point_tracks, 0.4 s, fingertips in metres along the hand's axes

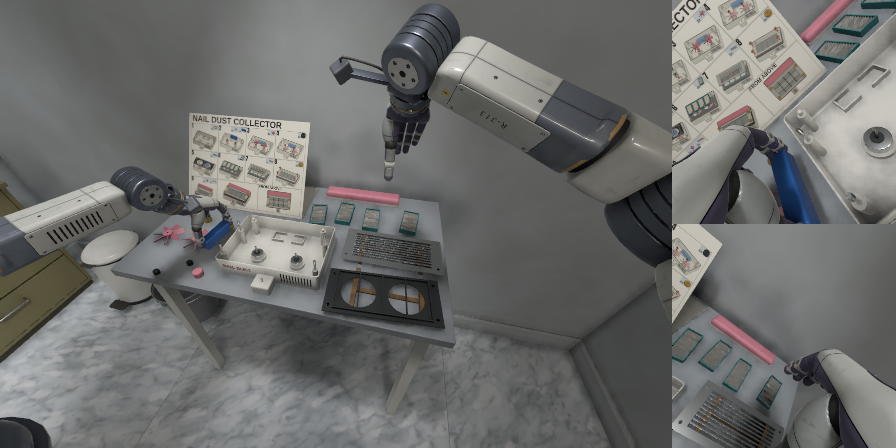R 111 -128 520, 0 76 65, 23 -63 74, 96, tips 15 -12 123, 21 106 124, 4 106 125, -13 107 122, -28 104 102. L -327 21 696, 0 76 65, -36 60 -71, 84, tips 15 1 125, 24 -98 126, 6 -98 126, -10 -41 57, -21 -41 52. Base. Head 13 40. Camera 541, 0 -76 -65
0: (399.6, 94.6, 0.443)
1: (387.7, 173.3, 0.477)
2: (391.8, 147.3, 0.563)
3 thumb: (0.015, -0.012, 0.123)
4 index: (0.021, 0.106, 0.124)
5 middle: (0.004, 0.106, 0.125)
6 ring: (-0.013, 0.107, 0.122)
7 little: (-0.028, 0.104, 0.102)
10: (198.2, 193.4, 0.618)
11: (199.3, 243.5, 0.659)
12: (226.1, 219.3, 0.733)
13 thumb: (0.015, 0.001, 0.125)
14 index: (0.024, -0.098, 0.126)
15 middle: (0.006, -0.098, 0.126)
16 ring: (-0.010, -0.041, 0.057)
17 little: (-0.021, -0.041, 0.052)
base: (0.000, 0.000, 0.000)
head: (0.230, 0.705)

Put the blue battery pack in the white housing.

0: (399.8, 94.8, 0.443)
1: (387.9, 173.5, 0.477)
2: (392.0, 147.4, 0.563)
10: (219.7, 169.4, 0.638)
11: (217.0, 215.6, 0.690)
12: (246.3, 201.5, 0.740)
13 thumb: (0.017, -0.037, 0.122)
14 index: (0.023, -0.076, 0.127)
15 middle: (0.006, -0.078, 0.124)
16 ring: (-0.011, -0.042, 0.056)
